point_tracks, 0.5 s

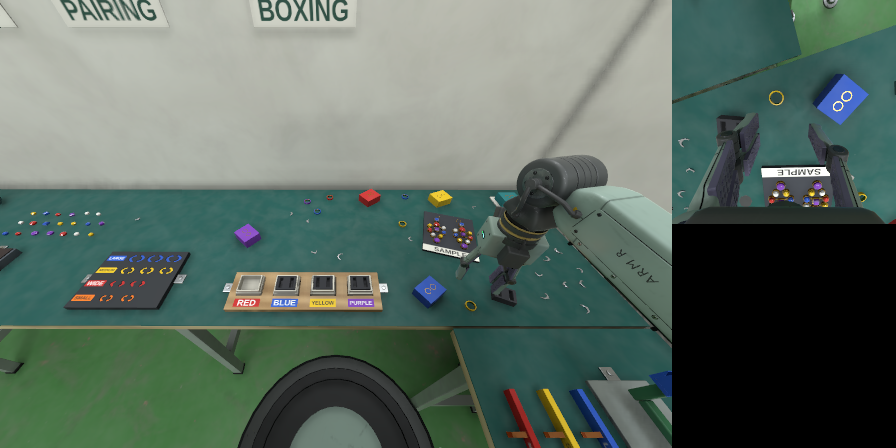R 310 115 487, -1 71 70, -95 -23 22, 59. Base. Head 0 45. Camera 506, 0 -71 -71
0: (508.1, 239.3, 0.402)
1: (497.8, 280.9, 0.478)
2: (458.3, 270.7, 0.495)
base: (0.000, 0.000, 0.000)
head: (-0.002, 0.785)

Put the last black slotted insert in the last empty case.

0: (552.5, 246.0, 0.412)
1: (536.4, 287.0, 0.485)
2: (495.6, 274.6, 0.507)
